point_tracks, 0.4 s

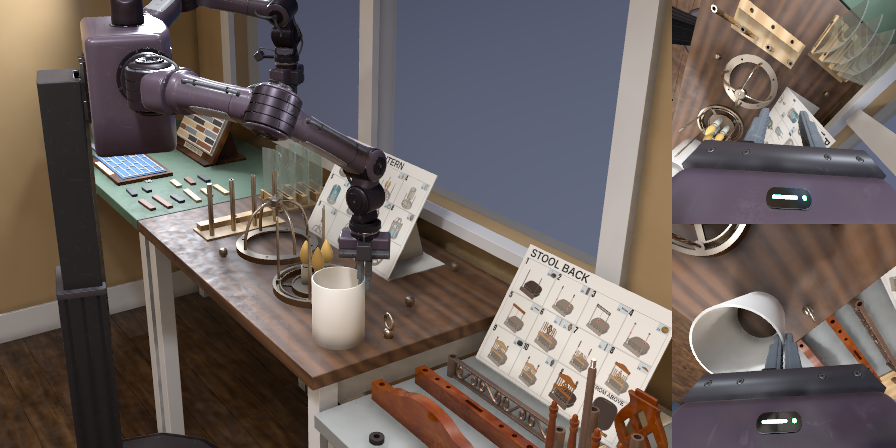R 63 134 1911, 0 92 38, 100 3 -8, 3. L -137 -325 2425, 0 92 38, 49 -33 81, 42. Base. Camera 990, 0 -92 -38
0: (364.0, 233.9, 1.865)
1: (358.2, 283.0, 1.912)
2: (368.5, 283.4, 1.910)
10: (285.8, 66.0, 2.379)
11: (292.6, 105.7, 2.450)
12: (280.8, 110.7, 2.400)
base: (0.000, 0.000, 0.000)

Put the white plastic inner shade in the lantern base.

0: (362.0, 204.7, 1.856)
1: (357.0, 254.8, 1.903)
2: (365.9, 255.3, 1.901)
10: (285.9, 66.0, 2.379)
11: (292.7, 105.7, 2.450)
12: (280.9, 110.7, 2.400)
